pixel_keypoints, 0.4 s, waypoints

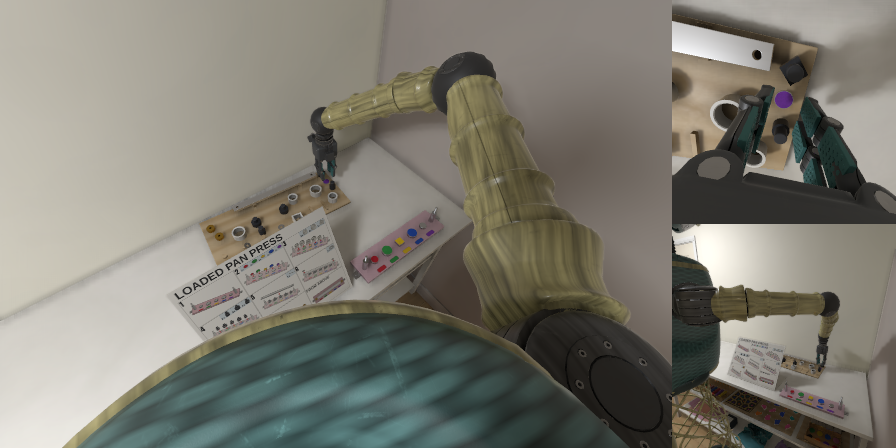R -40 -209 1114, 1 58 82, 89 -37 26, 34. Base. Head -20 54. Camera 852, 0 -58 -81

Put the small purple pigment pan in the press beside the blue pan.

R488398533 B500500500 E500500
